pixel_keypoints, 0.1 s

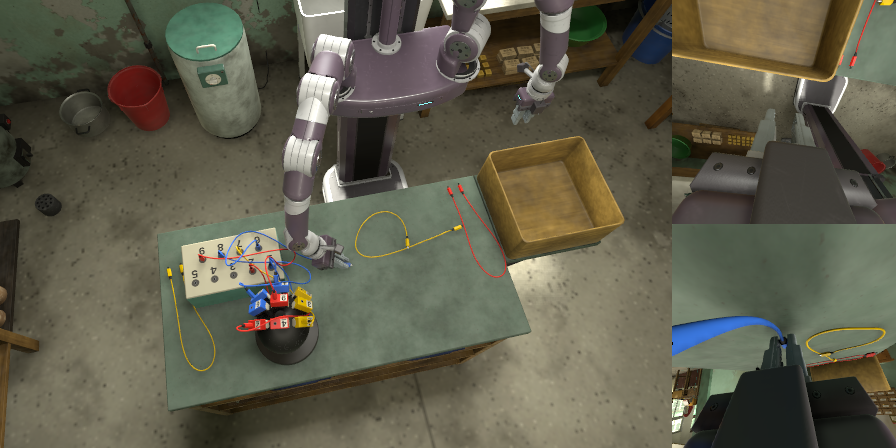R 23 123 1496, 61 38 69, 10 -91 41, 11. L 570 -327 1460, -3 41 91, -98 16 -10, 26. Base. Camera 1446, 1 -41 -91

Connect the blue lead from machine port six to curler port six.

R478525478502552480503544477 L698303500675343500689339500 B500500500
